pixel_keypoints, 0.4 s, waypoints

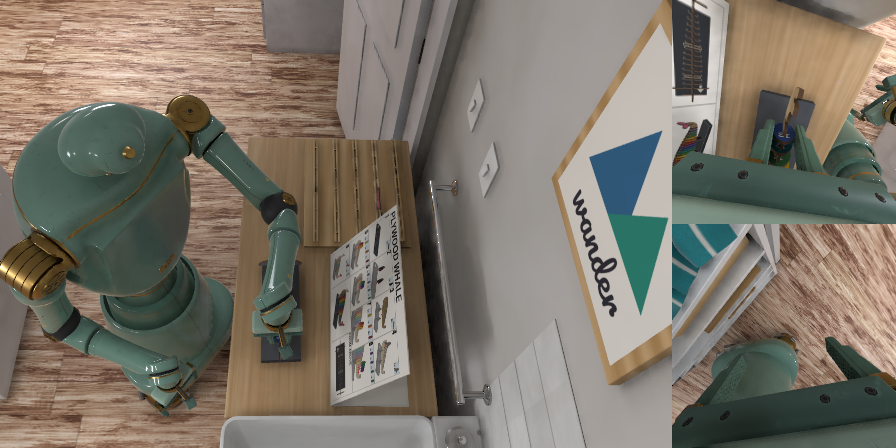R -433 470 1559, -5 53 84, -52 71 -48, 110. L -136 276 1363, -3 53 85, -100 3 -6, 27. Base. Camera 2200, 5 -53 -85

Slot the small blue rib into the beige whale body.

R335732500359722500328782500 L441640501436669502451668501 B500500499
